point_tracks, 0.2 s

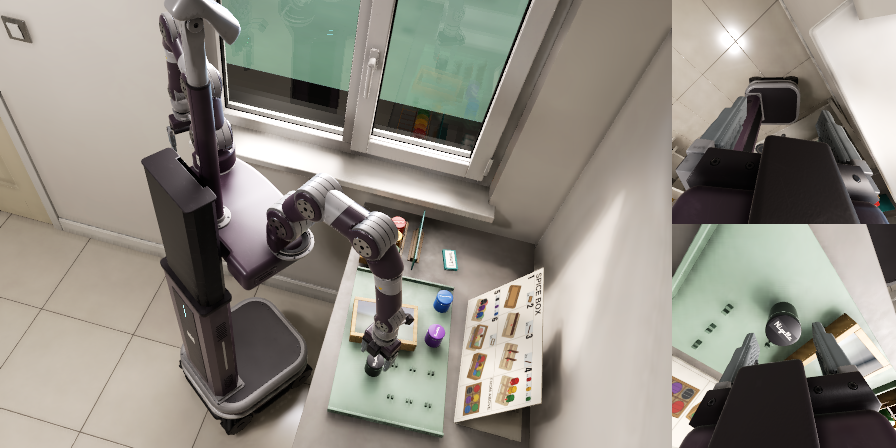R 117 378 1584, -9 63 77, -73 -57 38, 72. L -508 -280 1908, -9 63 77, 87 -33 37, 94. Base. Camera 1544, 9 -63 -77
0: (382.5, 335.3, 1.491)
1: (388.1, 365.8, 1.566)
2: (363.7, 344.6, 1.601)
10: (183.5, 114.7, 1.815)
11: (203.6, 137.2, 1.929)
12: (171.7, 146.5, 1.887)
base: (0.000, 0.000, 0.000)

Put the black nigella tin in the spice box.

0: (381.8, 338.4, 1.503)
1: (387.4, 368.6, 1.579)
2: (363.2, 347.4, 1.613)
10: (183.5, 114.7, 1.815)
11: (203.6, 137.2, 1.929)
12: (171.7, 146.4, 1.887)
